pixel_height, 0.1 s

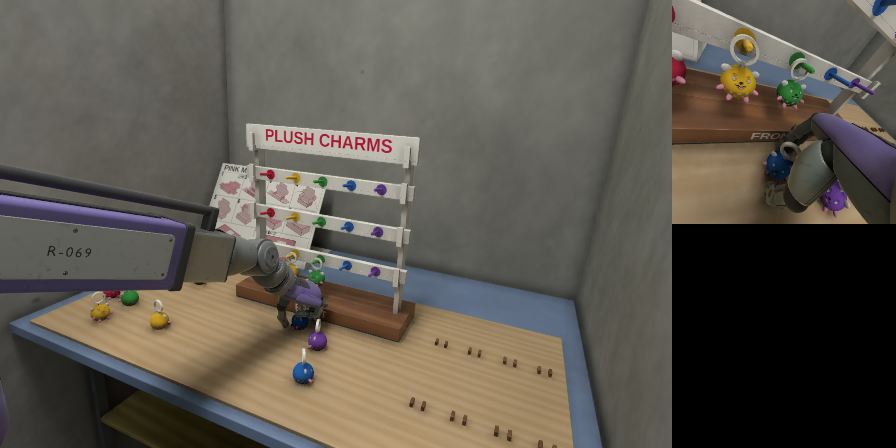R -61 483 817, -8 97 21, 88 -3 48, 50, tips 14 15 122, 23 80 123, 7 81 122, -9 31 78, -18 32 70. Base. Camera 515, 1 30 95, 100 -4 0

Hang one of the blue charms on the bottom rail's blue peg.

R299317033499536500501t500500500i500500500m500500500r500500500l500500501 B500500500
